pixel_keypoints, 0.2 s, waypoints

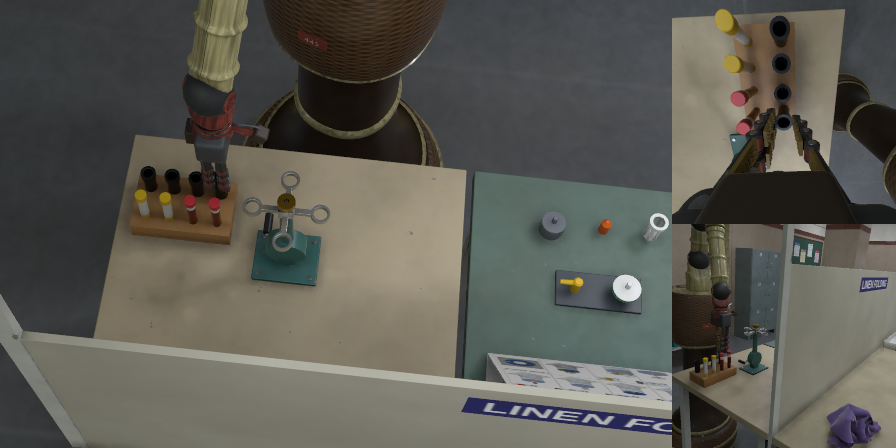R -211 -90 2017, -4 43 90, 10 -90 43, 26. Camera 1908, 4 -43 -90

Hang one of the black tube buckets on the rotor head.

R378355479381420481384392479
